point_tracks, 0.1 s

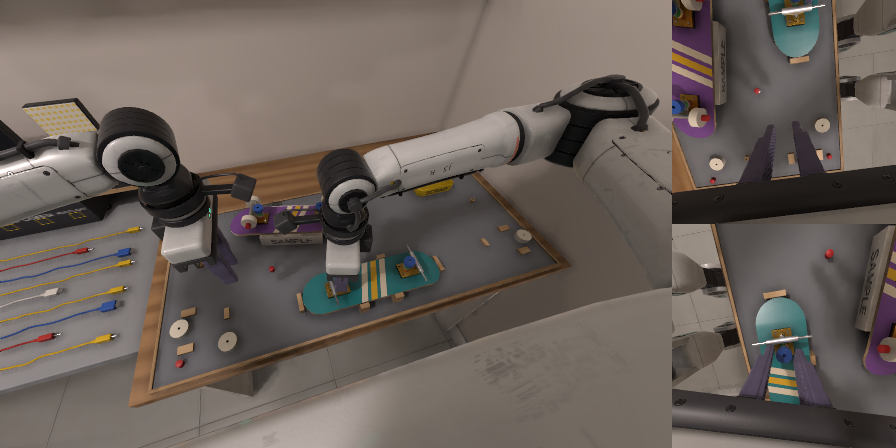R 11 109 496, 0 62 79, 2 -79 62, 32. L -197 83 447, 0 62 79, 28 76 -59, 26. Base. Camera 1349, 0 -62 -79
0: (341.7, 243.9, 0.402)
1: (340.1, 288.1, 0.480)
2: (340.4, 264.9, 0.512)
10: (199.9, 229.1, 0.353)
11: (228.4, 279.1, 0.434)
12: (228.0, 257.5, 0.461)
base: (0.000, 0.000, 0.000)

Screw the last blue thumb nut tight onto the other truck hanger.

0: (341.7, 243.9, 0.402)
1: (340.2, 283.8, 0.486)
2: (340.4, 268.7, 0.506)
10: (199.9, 229.1, 0.353)
11: (228.5, 279.1, 0.434)
12: (228.0, 257.6, 0.461)
